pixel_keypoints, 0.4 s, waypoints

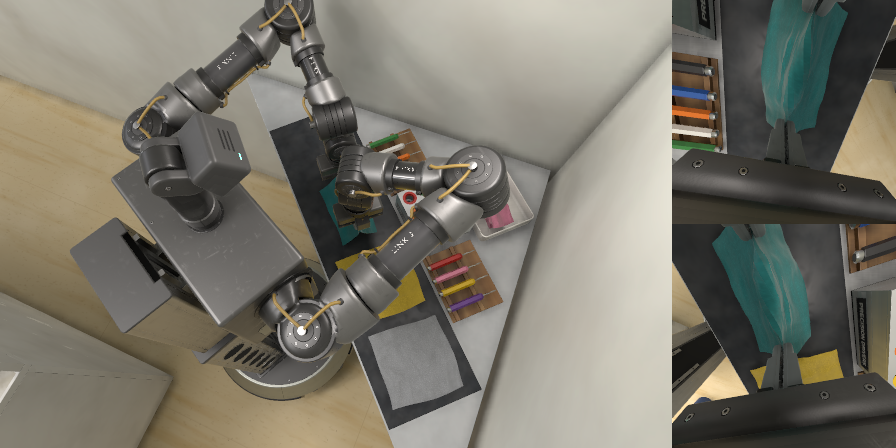R 58 0 1150, 6 35 94, 95 -30 5, 2. L 17 -119 1197, 6 35 93, -95 30 -5, 2. Base. Camera 1969, -6 -35 -93

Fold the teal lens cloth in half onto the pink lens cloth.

R525457473519489475530484475 L504387474501424476511419476 B500500500
